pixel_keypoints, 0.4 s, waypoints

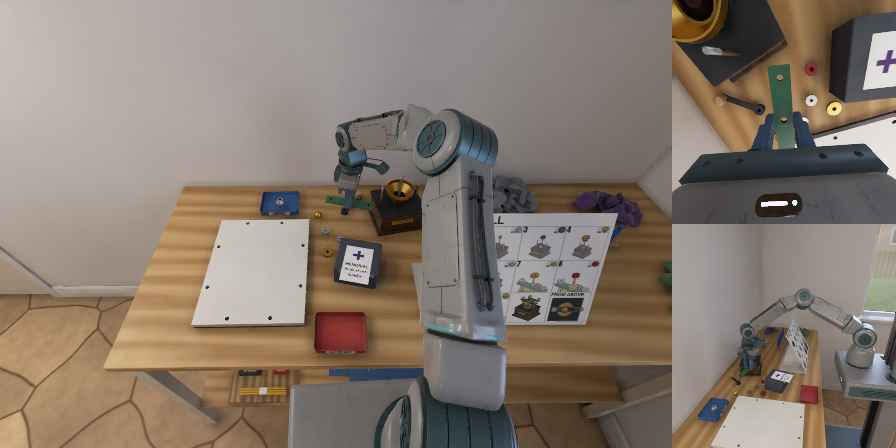R 41 -71 961, 0 66 75, -23 73 -64, 26. Base. Head -3 49. Camera 800, 0 -66 -75

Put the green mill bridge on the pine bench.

R512452573513487563509498572 B500500500
